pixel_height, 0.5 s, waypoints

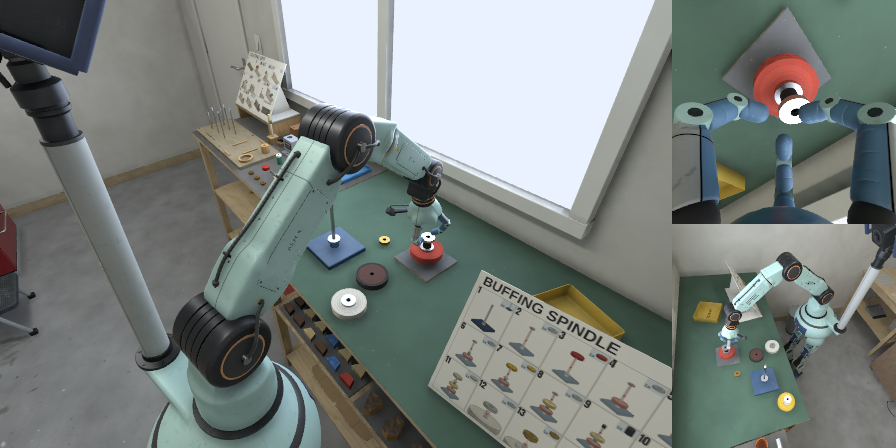R 218 701 838, 14 97 19, 56 -23 80, 33, tips 0 -25 132, 21 12 132, -21 12 131. Base. Camera 824, -4 61 79, 100 6 0

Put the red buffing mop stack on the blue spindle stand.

R422236121509515494498t500502500i500499501m501500501 B500500500
